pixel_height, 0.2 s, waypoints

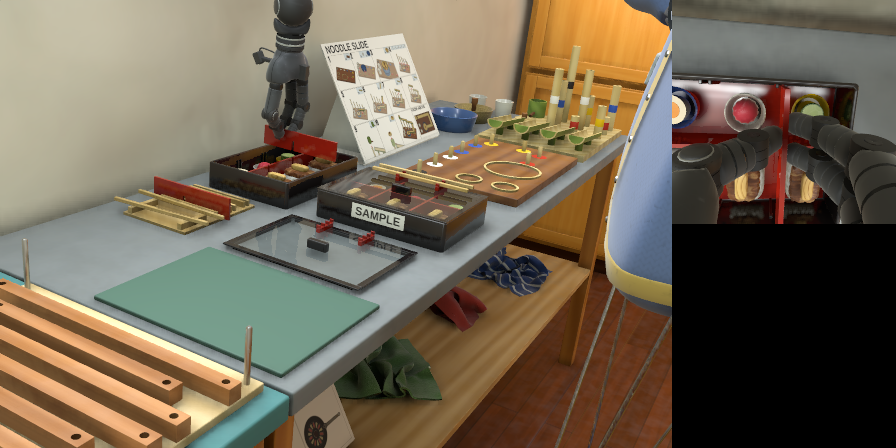R -84 413 1674, -4 99 13, 53 -9 84, 0, tips 0 -11 176, 15 11 177, -15 11 177. Camera 520, 3 35 94, 100 -8 0

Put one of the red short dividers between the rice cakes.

R281126109501501502500t500518491i500486494m500488495
